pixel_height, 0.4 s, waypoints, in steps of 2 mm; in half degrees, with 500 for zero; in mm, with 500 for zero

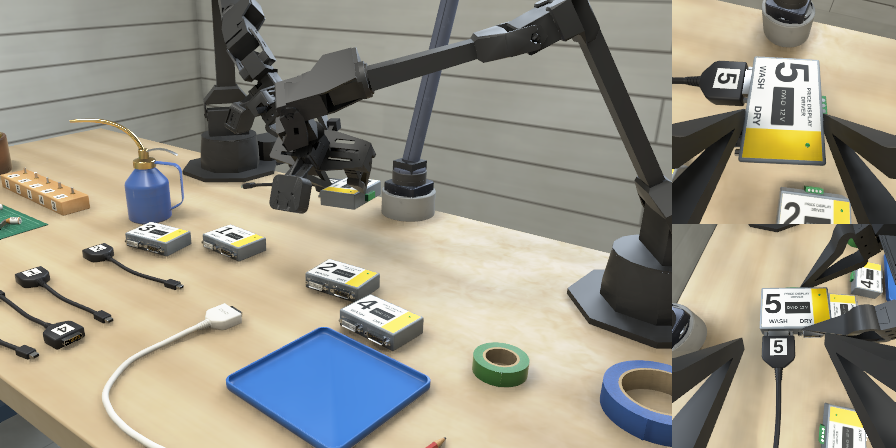R -31 259 1010, 58 73 -36, -47 -7 -88, 63. L 12 308 940, 35 75 57, 87 -4 -49, 59. Camera 1278, 0 37 93, 100 0 0

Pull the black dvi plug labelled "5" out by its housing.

R325180479503503493494 L343186485500500500496
